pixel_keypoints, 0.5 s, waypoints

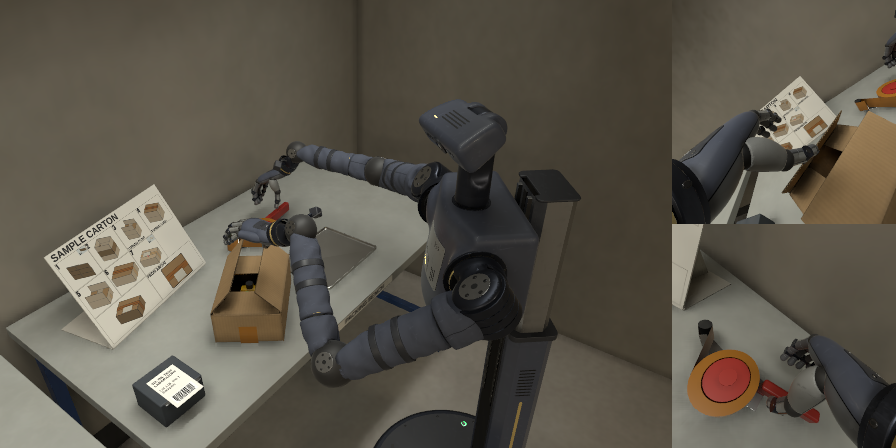R -243 -74 1962, -6 93 37, -92 -20 35, 60, tips 15 9 124, 22 84 125, 4 84 126, -13 85 122, -27 87 110. L -221 63 1440, -36 63 69, 76 63 -17, 67, tips 57 -30 120, 23 -115 119, 4 -109 126, -13 -102 121, -28 -93 108. Base. Camera 1088, -2 -84 -54

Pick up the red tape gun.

R431418500439470501421464499i500500500m500500500r500500500 L426491500421544502406526498t501427454i504471478m501456475r495458476l489473480
